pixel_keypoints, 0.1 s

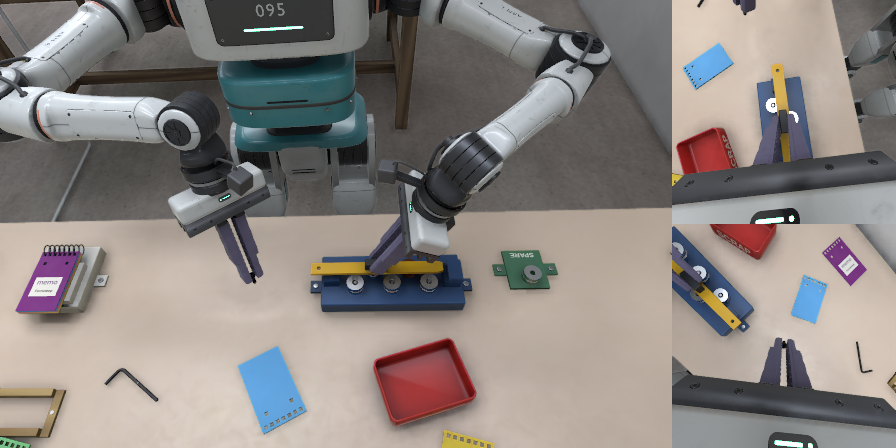R -138 76 707, 19 80 57, -80 46 -38, 9. L 73 64 747, -37 54 75, 1 -81 59, 13. Base. Camera 730, -5 -59 -81

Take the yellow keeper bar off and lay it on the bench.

R389478500420564498408574502 L577470519542522512542536523 B500500500
